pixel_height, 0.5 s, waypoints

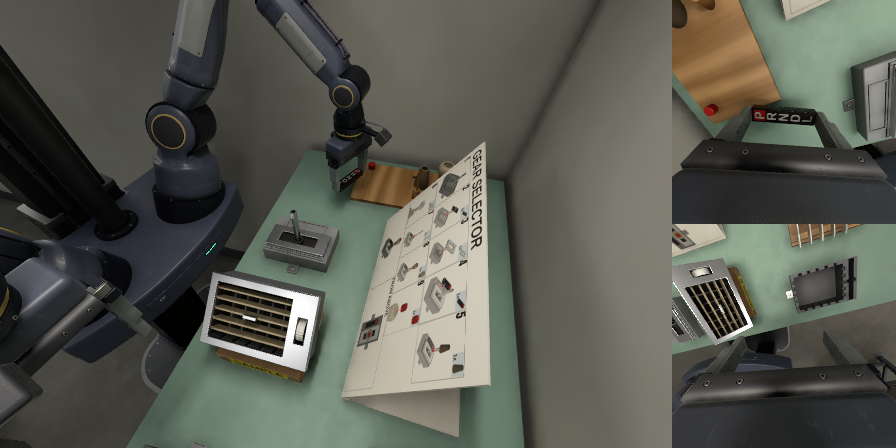R -242 308 79, 0 100 0, -45 0 -89, 110. L 22 503 602, 0 100 0, -67 0 -74, 89. Base. Camera 592, -2 75 66, 100 2 0

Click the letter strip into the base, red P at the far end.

R083380284500500500500 L326194088501571500490 B500500500
